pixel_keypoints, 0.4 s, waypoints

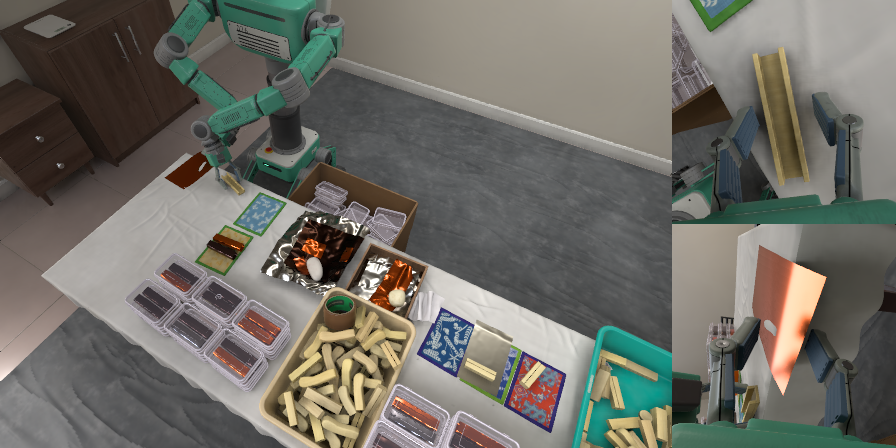R -511 -271 1579, -54 81 -23, 17 37 91, 45. L -389 -156 1471, 32 82 47, -76 52 -40, 52. Base. Camera 1095, 0 -61 -80

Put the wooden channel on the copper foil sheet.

R391364500372396514373400488 L381393500392439505400433494 B499500500
